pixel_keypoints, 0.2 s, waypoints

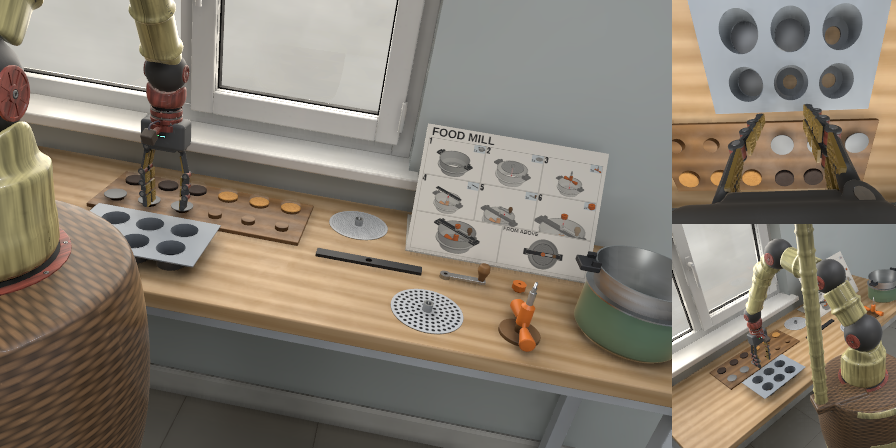R -371 -57 1273, -14 88 45, -98 -18 5, 63. Base. Camera 668, 13 -88 -47

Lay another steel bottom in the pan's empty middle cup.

R341376534358455533323446533
